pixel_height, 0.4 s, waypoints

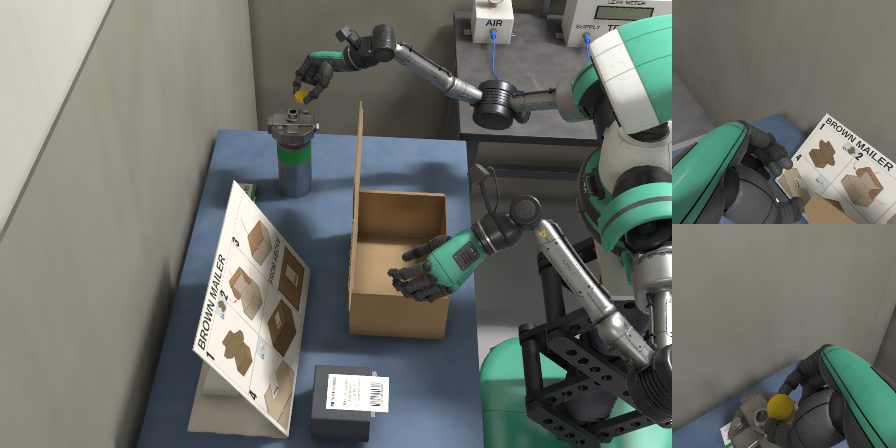R -69 1164 1550, -54 74 -40, -59 1 81, 15, tips 16 26 124, 15 68 125, 6 44 66, -10 42 59, -22 40 53. L 117 1061 944, -68 63 38, 49 0 87, 31, tips 15 -24 124, 21 -70 125, 4 -70 126, -12 -71 122, -27 -73 109. Base. Camera 1433, 0 71 70, 100 -1 0

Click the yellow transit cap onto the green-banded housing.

R293105250500500500485t500506499i500494499m500500499r500501498l501500499 L402265372500500500499t500500500i500501500m500501500r500500500l500500500 B500500500
